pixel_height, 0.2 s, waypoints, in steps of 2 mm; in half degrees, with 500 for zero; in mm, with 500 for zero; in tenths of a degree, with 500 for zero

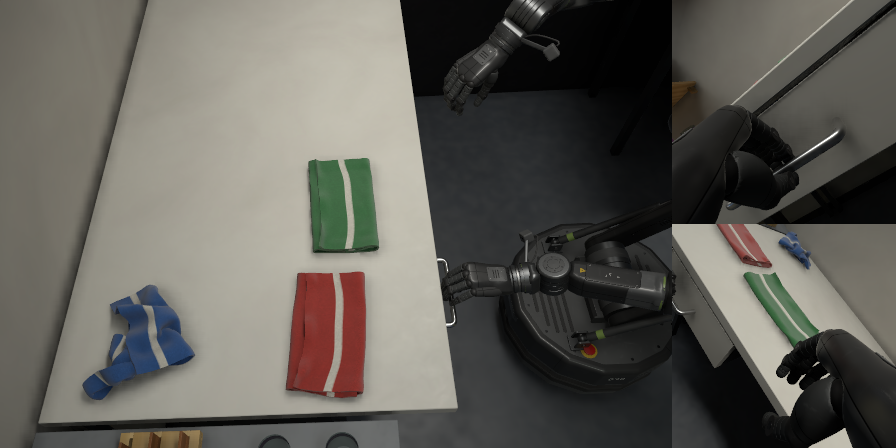R 258 906 904, -12 99 -7, -84 -14 -52, 40, tips 15 19 124, 21 74 125, 4 74 125, -12 75 121, -28 77 109. L 203 1129 564, -67 74 -2, 74 67 1, 0, tips 15 -38 124, 21 -53 125, 4 -52 125, -12 -56 121, -28 -53 109. Base. Camera 1833, -3 84 55, 100 4 0

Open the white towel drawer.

R467104463500501500501t500499500i500500500m500500500l500500500 L450286354502500499500t505467483i499516492m500509495r500503499l500502499 B500500500
